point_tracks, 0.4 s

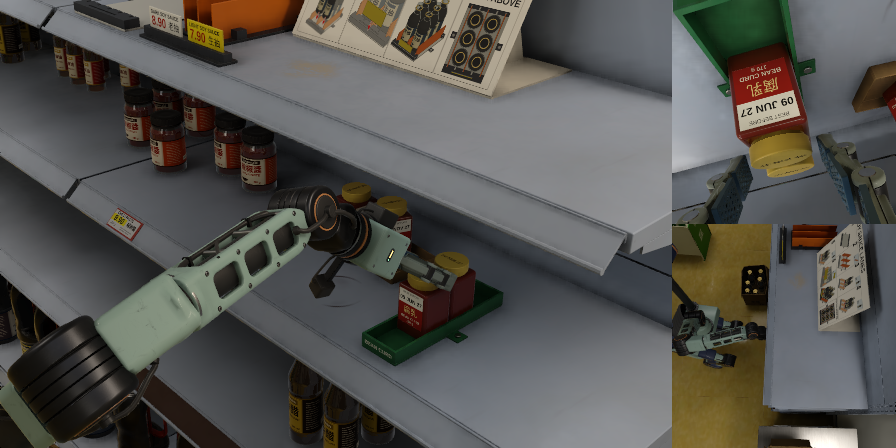R 128 65 1283, 59 28 76, -67 -35 65, 63. Camera 755, 1 -89 -46
0: (377.2, 247.0, 1.192)
1: (445.4, 279.5, 1.255)
2: (402.9, 257.5, 1.310)

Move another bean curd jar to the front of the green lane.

0: (377.6, 246.9, 1.191)
1: (447.4, 279.2, 1.254)
2: (401.7, 256.2, 1.311)
